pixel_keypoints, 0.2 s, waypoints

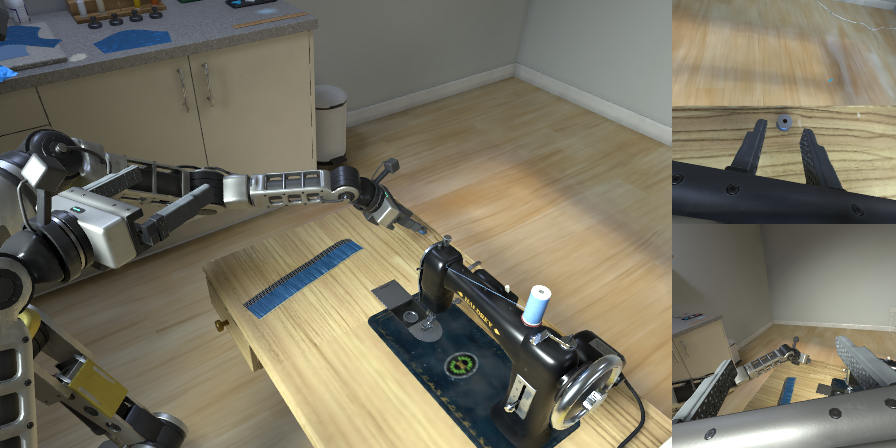R -199 -44 598, 52 -48 70, 85 23 -48, 110. L 172 -9 1181, 73 35 58, 30 59 -74, 38. Camera 1537, 0 -78 -63

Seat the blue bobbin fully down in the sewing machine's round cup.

R239518500 L551464507590505507579484507
